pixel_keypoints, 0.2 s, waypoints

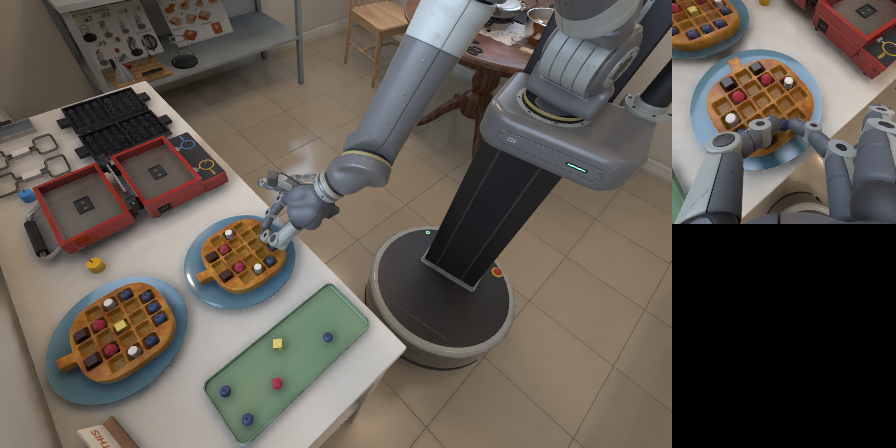R -146 10 714, -71 42 56, -3 -81 58, 10, tips 0 -17 176, 30 113 167, 0 16 178, -30 113 167. Camera 635, 5 -61 -79

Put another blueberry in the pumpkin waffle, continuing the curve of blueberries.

R468470508431514511432502503t500503498i500504497m500495499r500503498
